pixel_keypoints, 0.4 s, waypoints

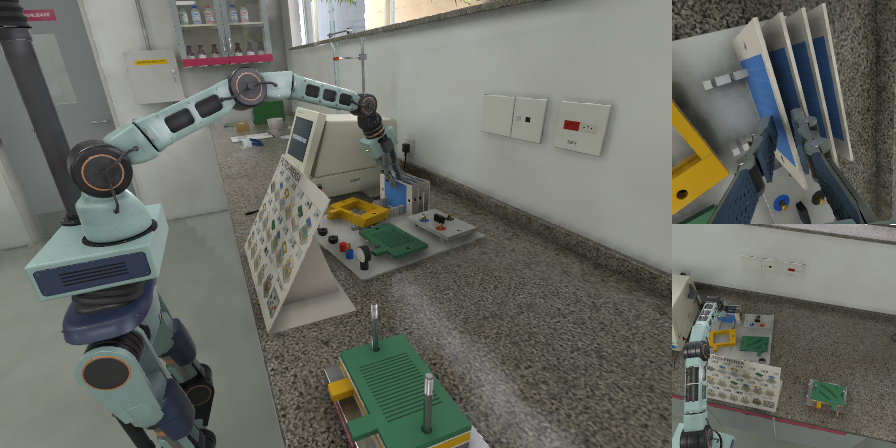R 200 -147 1226, 44 71 54, 77 -61 18, 19. Base. Camera 498, -7 -91 -41

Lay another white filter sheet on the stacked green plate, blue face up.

R545389500556435501561430498 B500500500
